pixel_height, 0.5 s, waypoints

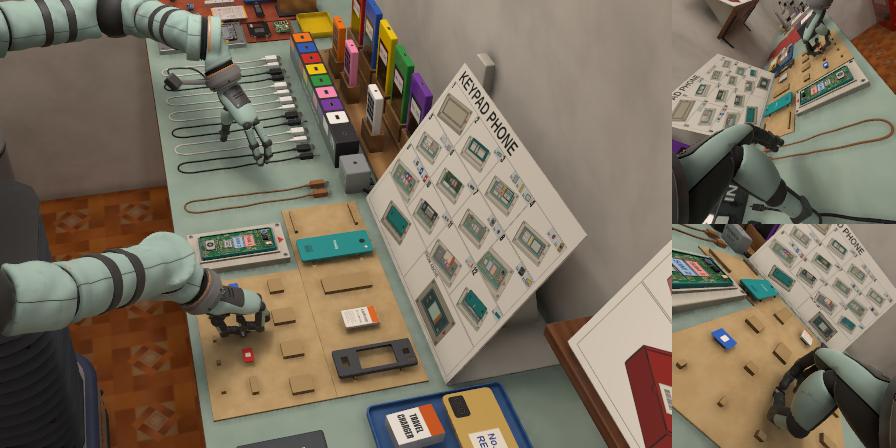R -104 914 768, 3 100 1, 98 -3 22, 1, tips 15 28 91, 16 47 92, 5 37 57. L -137 852 1144, 0 100 0, -76 0 66, 81, tips 13 10 103, 18 -89 104, 3 -90 105. Base. Camera 922, 2 67 74, 100 -4 0

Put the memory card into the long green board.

R242322027500500500499t500503498i500497498m500500498 L242148070500500500500 B500500500
